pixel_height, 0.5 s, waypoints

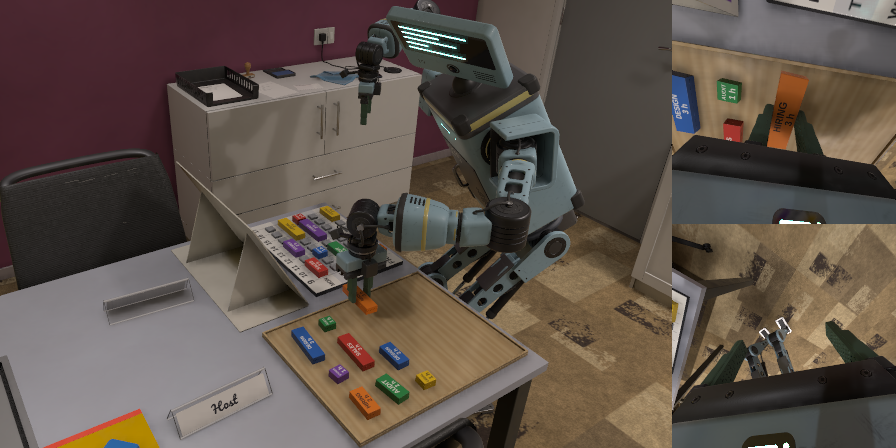R 129 715 2004, 1 100 -1, 16 1 99, 110. L 90 874 1195, 1 100 -1, 86 -1 51, 30. Base. Camera 945, 2 50 87, 100 -4 0

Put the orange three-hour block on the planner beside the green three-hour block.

R365114229 L352249074500495501490 B500500500
